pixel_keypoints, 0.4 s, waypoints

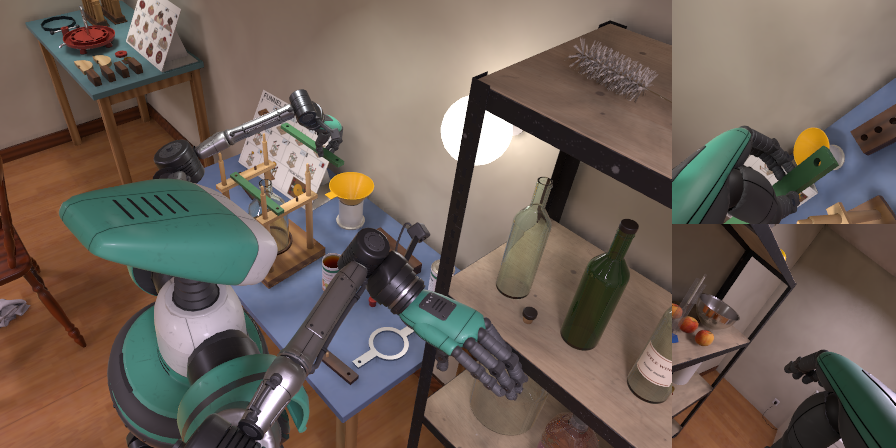R 194 199 785, 38 85 36, 71 -1 -71, 96, tips 15 -12 123, 21 106 124, 4 106 125, -13 107 122, -28 104 102. L -29 -204 1606, -16 63 76, -70 47 -54, 18, tips 15 -30 124, 24 -63 125, 7 -64 125, -10 -43 56, -22 -42 51. Base. Camera 2045, 1 -75 -66

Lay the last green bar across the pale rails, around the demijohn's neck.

R613611500t500500500i500500500r500500500 L460340514454392516460386511t503477492i498511496m499512495r500500500l501501500 B500500500
